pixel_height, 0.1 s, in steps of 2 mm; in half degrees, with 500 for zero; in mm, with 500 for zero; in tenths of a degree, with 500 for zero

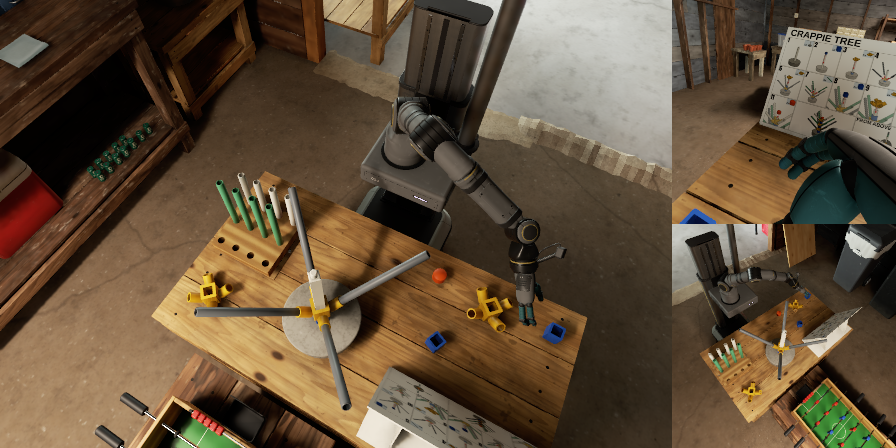R 474 1060 352, 51 81 -29, -50 0 -87, 60, tips 13 3 104, 17 76 105, 3 75 105. Base. Camera 1918, -3 87 50, 100 3 0

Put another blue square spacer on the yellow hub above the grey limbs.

R543316407497504496501t500500500i500500500m500500500 B500500500
